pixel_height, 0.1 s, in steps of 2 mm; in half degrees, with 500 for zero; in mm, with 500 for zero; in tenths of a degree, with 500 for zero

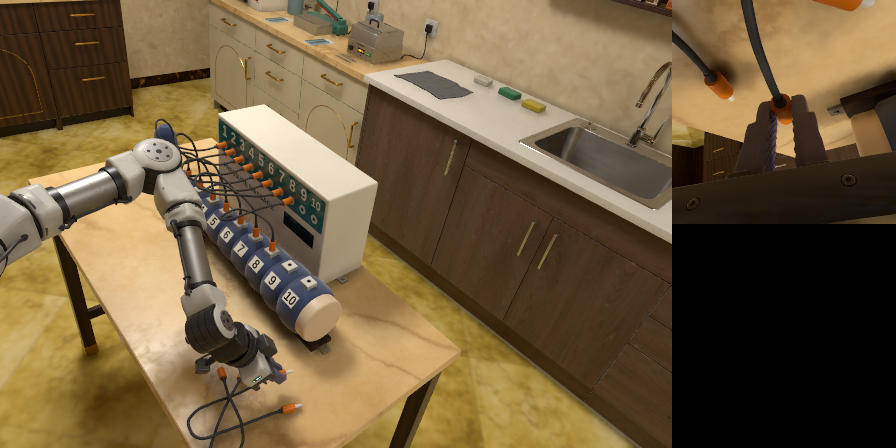R -10 832 599, 53 81 25, -41 -1 91, 14. Base. Camera 1687, 8 59 80, 99 -13 0

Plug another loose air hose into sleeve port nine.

R273355446500500500486 B500500500
